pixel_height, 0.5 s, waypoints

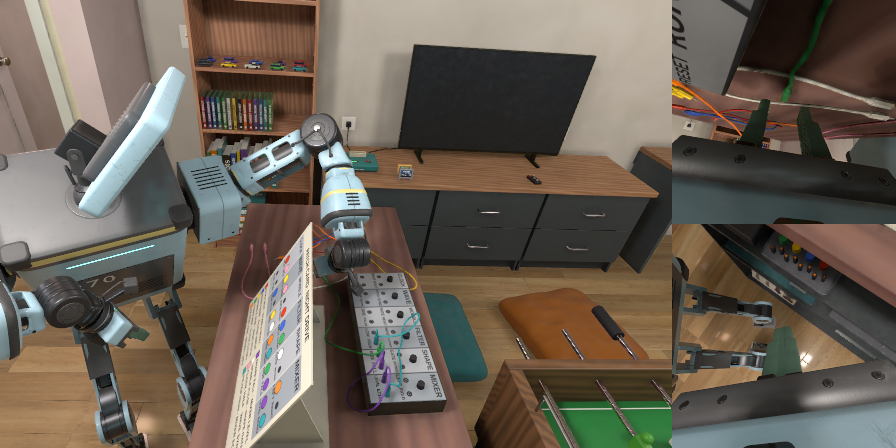R -377 721 612, 33 85 41, 78 1 -63, 0. L 16 747 888, -29 76 58, -90 1 -45, 34. Base. Camera 781, 4 55 83, 100 -7 0

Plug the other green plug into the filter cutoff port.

R140333060500500500501 L324269036512499506500 B500500500
